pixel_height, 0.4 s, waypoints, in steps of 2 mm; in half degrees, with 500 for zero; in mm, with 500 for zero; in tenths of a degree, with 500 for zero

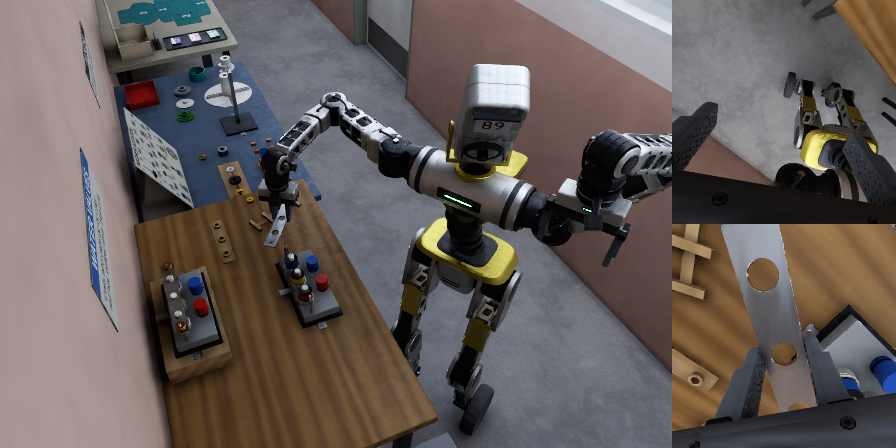R -195 1100 1168, 0 100 0, 97 0 -23, 36. L 423 716 668, 0 100 0, -80 0 59, 110. Base. Camera 2097, -2 70 72, 100 3 0

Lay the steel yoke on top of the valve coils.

R290241510500445500490 L573244690500500500500 B500500500
